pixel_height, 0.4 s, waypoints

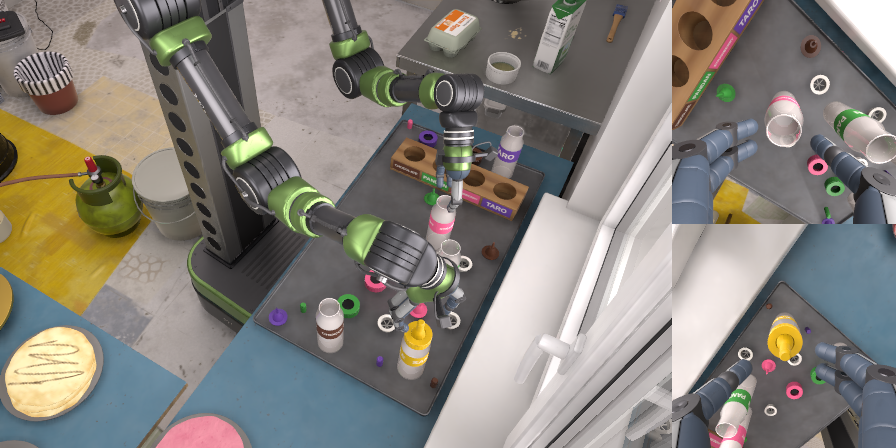R 151 902 483, 0 100 0, -97 0 -24, 62, tips 0 -40 145, 12 39 146, -12 39 146. L 242 948 809, 0 100 0, 7 0 -100, 52, tips 0 36 146, 12 -34 146, -12 -34 146. Base. Camera 1137, -1 79 61, 100 1 0

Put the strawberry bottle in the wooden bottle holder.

R419332168501500500501t500500500i500500500m500500500 L447193189500500500499t500500500i500499500m500499500 B500500500
